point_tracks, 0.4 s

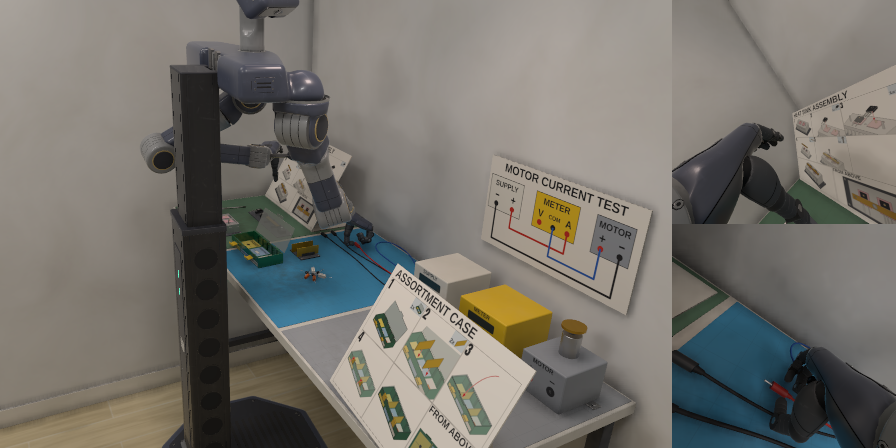R 74 74 2028, -5 93 36, 92 -10 39, 13, tips 17 27 107, 17 67 108, 7 44 74, -10 40 66, -21 39 60. L -203 -207 2097, 11 49 87, -6 87 -48, 96, tips 15 12 123, 21 -106 124, 4 -106 125, -13 -107 122, -28 -104 102. Base. Camera 811, 4 -93 -36
0: (359.2, 211.7, 1.985)
1: (352.4, 245.7, 2.022)
2: (361.3, 244.6, 2.035)
3: (0.017, 0.027, 0.107)
4: (0.017, 0.067, 0.108)
5: (0.007, 0.044, 0.074)
6: (-0.010, 0.040, 0.066)
7: (-0.021, 0.039, 0.060)
10: (269.6, 142.5, 1.993)
11: (274.7, 177.3, 2.069)
12: (278.3, 149.7, 2.125)
13: (0.015, 0.012, 0.123)
14: (0.021, -0.106, 0.124)
15: (0.004, -0.106, 0.125)
16: (-0.013, -0.107, 0.122)
17: (-0.028, -0.104, 0.102)
base: (0.000, 0.000, 0.000)

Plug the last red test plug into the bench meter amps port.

0: (359.1, 214.6, 1.988)
1: (352.3, 248.5, 2.025)
2: (361.3, 247.3, 2.038)
4: (0.018, 0.067, 0.108)
6: (-0.010, 0.040, 0.065)
7: (-0.021, 0.039, 0.059)
